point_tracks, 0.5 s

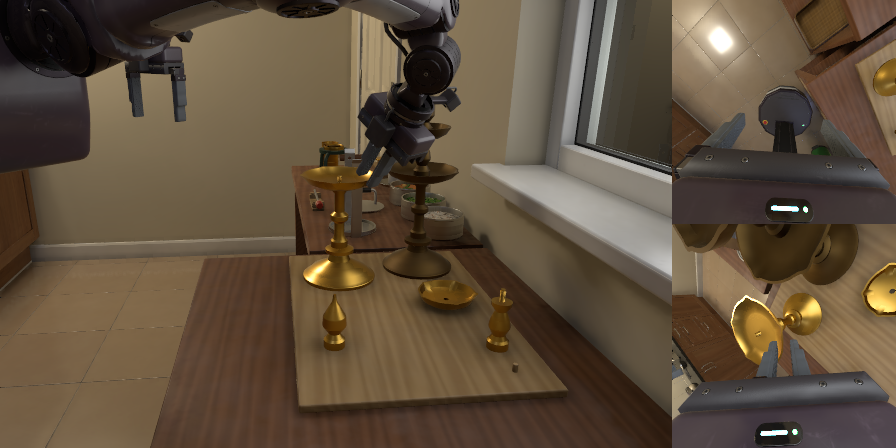R 53 -80 877, -37 65 66, 57 72 -39, 17. L -339 -213 1049, -1 95 31, 84 18 -52, 110. Base. Camera 409, 1 -95 -31
0: (402.1, 114.1, 0.797)
1: (361.6, 165.0, 0.884)
2: (375.5, 181.0, 0.870)
10: (151.4, 45.8, 1.012)
11: (180.8, 114.3, 1.015)
12: (135.3, 109.4, 1.083)
base: (0.000, 0.000, 0.000)

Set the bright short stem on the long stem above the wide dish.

0: (419.2, 110.1, 0.790)
1: (364.5, 161.2, 0.864)
2: (393.9, 185.9, 0.848)
10: (151.7, 45.9, 1.012)
11: (181.1, 114.4, 1.016)
12: (135.6, 109.6, 1.083)
